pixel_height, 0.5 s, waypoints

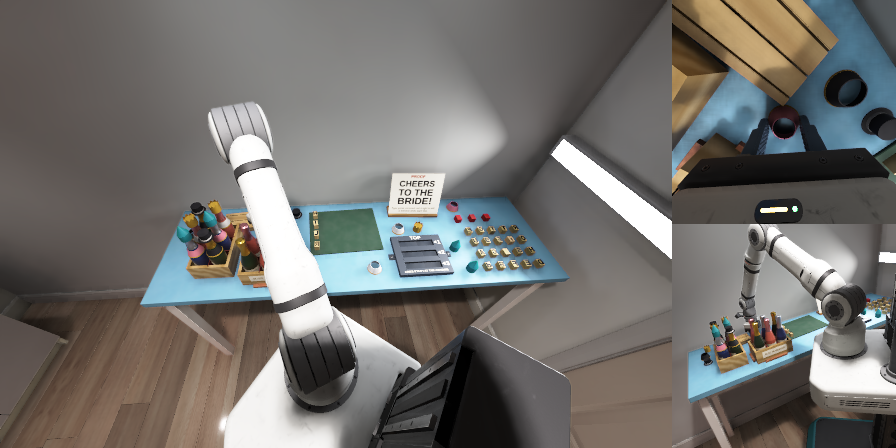R -269 745 625, 0 100 0, 62 0 78, 44. Base. Head -57 49. Camera 765, 0 75 66, 100 0 0

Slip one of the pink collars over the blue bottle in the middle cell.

R253209194500500500499 B500500500 E501500
